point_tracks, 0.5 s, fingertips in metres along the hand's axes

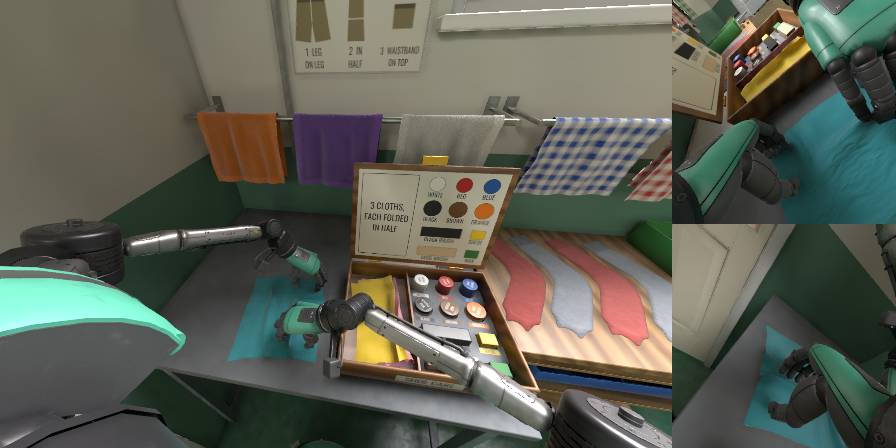R -99 290 556, -18 74 65, -96 -28 6, 44, tips 15 17 124, 21 77 126, 4 77 125, -13 77 122, -27 79 109. L -88 190 691, -6 78 62, -99 -13 7, 44, tips 15 -17 124, 21 -76 125, 4 -77 125, -12 -77 121, -28 -79 109. Base. Head 26 35. Camera 593, -2 -79 -62
0: (298.4, 317.3, 0.478)
1: (307.3, 343.9, 0.554)
2: (282.8, 335.6, 0.558)
3 thumb: (0.015, 0.017, 0.124)
4 index: (0.021, 0.077, 0.126)
5 middle: (0.004, 0.077, 0.125)
6 ring: (-0.013, 0.077, 0.122)
7 little: (-0.027, 0.079, 0.109)
10: (305.5, 257.8, 0.617)
11: (296.2, 283.1, 0.693)
12: (316.6, 286.1, 0.689)
13 thumb: (0.015, -0.017, 0.124)
14 index: (0.021, -0.076, 0.125)
15 middle: (0.004, -0.077, 0.125)
16 ring: (-0.012, -0.077, 0.121)
17 little: (-0.028, -0.079, 0.109)
base: (0.000, 0.000, 0.000)
head: (0.451, 0.619)

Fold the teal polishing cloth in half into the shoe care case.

0: (298.5, 318.4, 0.481)
1: (307.4, 344.7, 0.557)
2: (283.0, 336.5, 0.561)
10: (305.5, 259.2, 0.619)
11: (296.2, 284.2, 0.696)
12: (316.5, 287.2, 0.692)
